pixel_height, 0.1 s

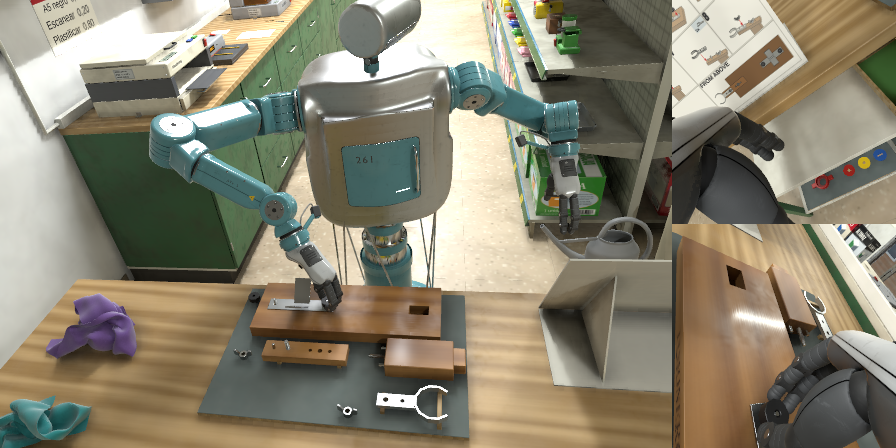R -118 751 781, 0 100 0, 58 0 -81, 19, tips 16 31 124, 24 65 125, 6 65 125. L 433 730 978, -1 99 13, -5 -13 99, 96, tips 15 12 123, 21 -106 124, 4 -106 125. Base. Camera 812, -8 58 81, 99 13 0

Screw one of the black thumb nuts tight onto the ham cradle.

R326298062500504500484t502527489i498486495m499487495 L556211082 B500500500
